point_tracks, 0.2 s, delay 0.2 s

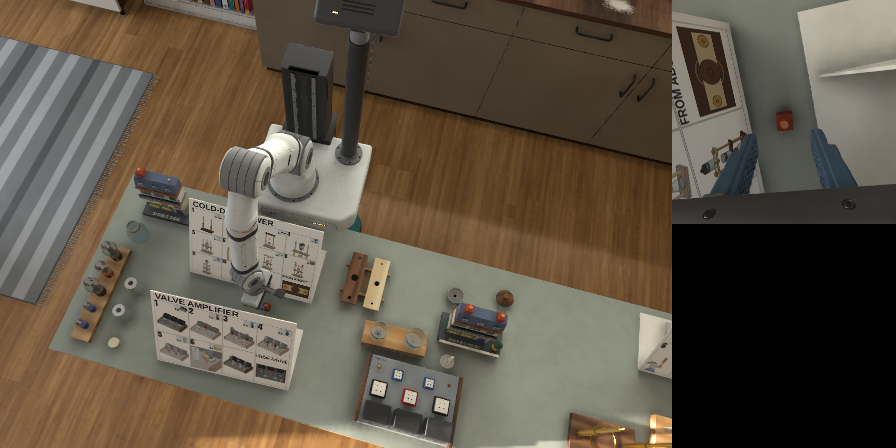R -221 230 1642, 10 44 89, -33 86 -39, 47. Base. Camera 2474, 3 -40 -92
0: (254.0, 284.7, 1.535)
1: (267.2, 288.0, 1.655)
2: (258.9, 307.8, 1.629)
base: (0.000, 0.000, 0.000)

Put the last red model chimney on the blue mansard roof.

0: (254.5, 287.1, 1.559)
1: (267.1, 291.2, 1.677)
2: (259.7, 308.9, 1.654)
